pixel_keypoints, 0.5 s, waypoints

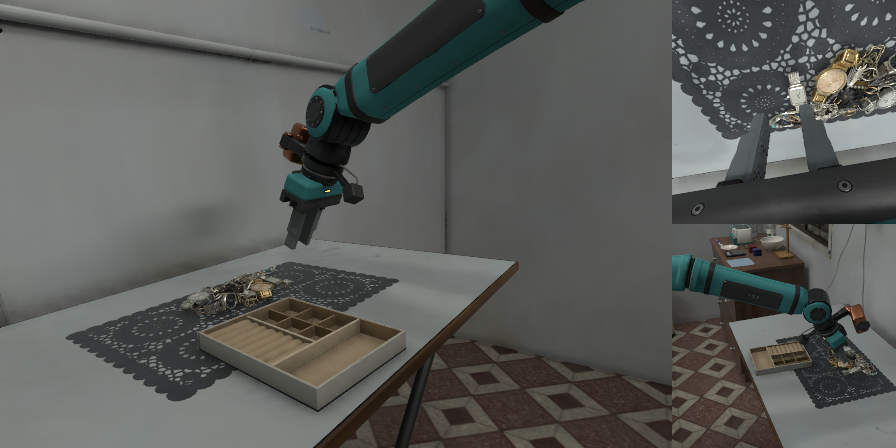R -66 26 727, -31 86 39, -56 16 -81, 28. Camera 234, -5 -98 -17

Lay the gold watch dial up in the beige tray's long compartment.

R464467513454550512436560513
